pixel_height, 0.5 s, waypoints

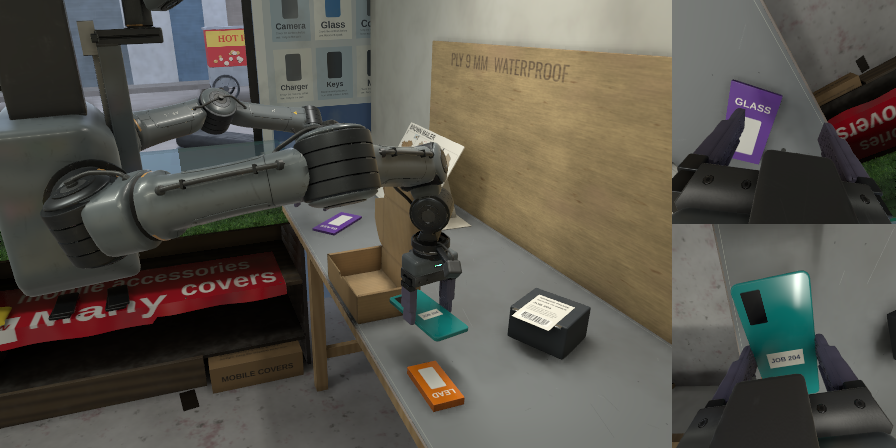R 160 527 849, 0 100 0, 90 0 44, 73. L -95 551 1540, 0 100 0, -90 0 43, 94. Base. Camera 637, -1 37 93, 100 3 0

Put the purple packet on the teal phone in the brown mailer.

R427309111500500500490 L311203086500500500500 B522594414
